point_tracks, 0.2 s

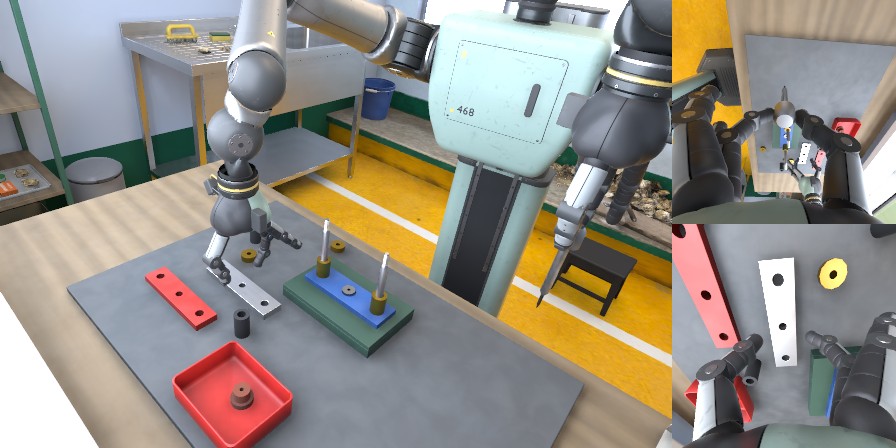R -156 72 732, -8 83 55, 68 -35 64, 49, tips 0 -34 145, 23 99 132, 0 32 147, -23 102 129. L 255 4 471, -9 84 54, -69 34 -65, 20, tips 0 21 145, 23 -78 145, 0 -17 146, -23 -78 145. Base. Camera 532, 8 -84 -54
0: (238.5, 204.2, 0.666)
1: (224.0, 274.7, 0.710)
2: (257.9, 257.4, 0.754)
3: (0.000, -0.034, 0.145)
4: (0.023, 0.099, 0.132)
5: (0.000, 0.032, 0.147)
6: (-0.023, 0.102, 0.129)
10: (621.9, 119.2, 0.406)
11: (565.7, 233.6, 0.458)
12: (578.2, 220.8, 0.484)
13: (0.000, 0.021, 0.145)
14: (0.023, -0.078, 0.145)
15: (0.000, -0.017, 0.146)
16: (-0.023, -0.078, 0.145)
base: (0.000, 0.000, 0.000)

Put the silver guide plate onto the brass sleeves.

0: (238.5, 217.5, 0.678)
1: (226.6, 284.7, 0.725)
2: (255.5, 269.5, 0.763)
3: (0.000, -0.029, 0.145)
4: (0.023, 0.103, 0.129)
5: (0.000, 0.027, 0.147)
6: (-0.023, 0.103, 0.130)
10: (621.9, 118.8, 0.406)
11: (568.1, 230.8, 0.462)
12: (576.0, 222.8, 0.478)
13: (0.000, 0.008, 0.140)
14: (0.023, -0.079, 0.145)
15: (0.000, 0.002, 0.137)
16: (-0.023, -0.079, 0.145)
